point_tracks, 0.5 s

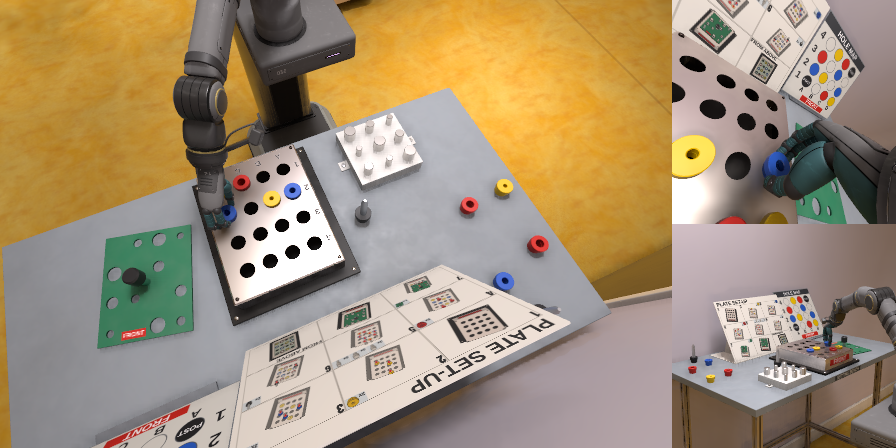R -211 -22 646, 1 37 93, -16 92 -37, 28, tips 12 19 104, 17 60 105, 4 60 105. Base. Camera 660, -1 -37 -93
0: (203.4, 181.3, 0.535)
1: (230.1, 200.5, 0.655)
2: (223.2, 222.8, 0.637)
3: (0.012, 0.019, 0.104)
4: (0.017, 0.060, 0.105)
5: (0.004, 0.060, 0.105)
base: (0.000, 0.000, 0.000)

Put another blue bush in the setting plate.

0: (204.9, 183.1, 0.540)
1: (231.4, 200.8, 0.661)
2: (224.0, 225.0, 0.642)
3: (0.012, 0.017, 0.105)
4: (0.018, 0.062, 0.106)
5: (0.004, 0.062, 0.105)
